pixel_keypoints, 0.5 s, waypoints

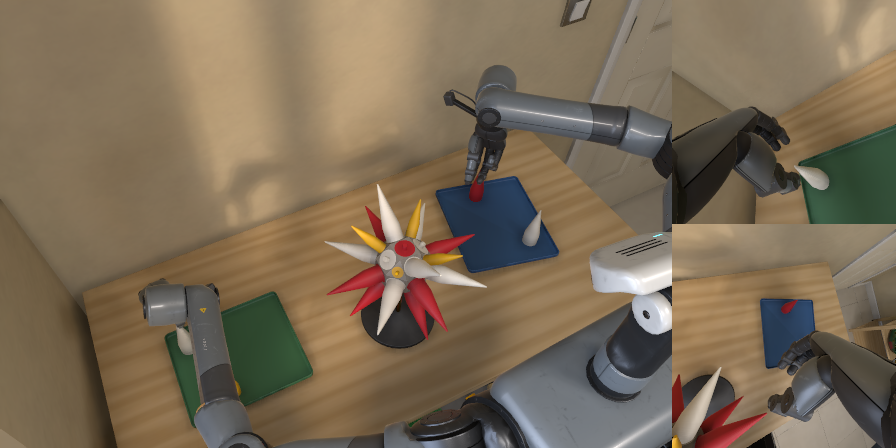R 304 -105 1279, -24 94 26, 47 -13 88, 42, tips 17 18 123, 26 75 125, 6 77 125, -13 40 64. L -356 194 1254, 4 62 79, 61 61 -51, 44, tips 16 -16 124, 26 -77 125, 6 -78 125, -13 -40 67. Base. Camera 1253, -3 -62 -78

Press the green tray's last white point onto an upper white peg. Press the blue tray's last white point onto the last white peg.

R708368513687442554699424543t500499500i500501500m500500500r500500503 L322587500344648499330615502t500499500i500500500m500501500r500500499 B500500500
